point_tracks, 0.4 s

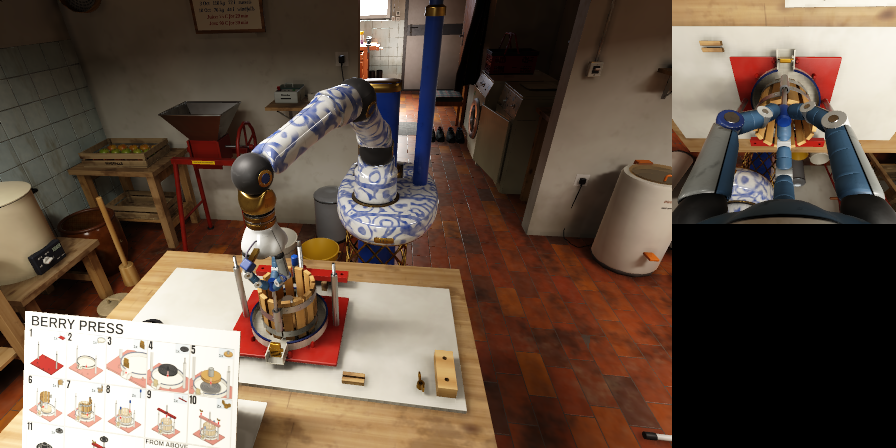R -136 123 795, 5 84 53, -78 -30 55, 12, tips 0 -13 146, 11 7 146, -13 7 146. Base. Camera 1545, -3 -86 -52
0: (262.5, 234.2, 0.731)
1: (276.1, 283.8, 0.786)
2: (266.0, 278.0, 0.803)
3: (0.000, -0.013, 0.146)
4: (0.011, 0.007, 0.146)
5: (-0.013, 0.007, 0.146)
base: (0.000, 0.000, 0.000)

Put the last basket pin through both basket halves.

0: (263.2, 238.5, 0.737)
1: (274.8, 286.5, 0.795)
2: (268.2, 282.7, 0.806)
3: (0.000, 0.006, 0.135)
4: (-0.013, -0.006, 0.129)
5: (0.011, -0.007, 0.128)
